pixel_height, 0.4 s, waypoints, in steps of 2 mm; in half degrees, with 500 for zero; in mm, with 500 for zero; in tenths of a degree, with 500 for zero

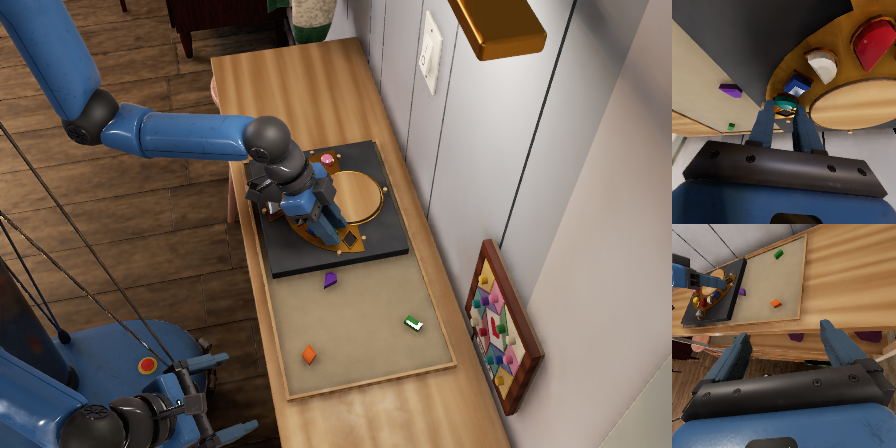R -149 992 446, 64 58 51, 44 28 -85, 94. L -3 1048 779, 47 87 -15, 30 0 95, 28. Base. Camera 1981, 0 80 60, 100 0 0

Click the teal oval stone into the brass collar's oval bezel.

R230393495 L333230466500500500512 B500500500
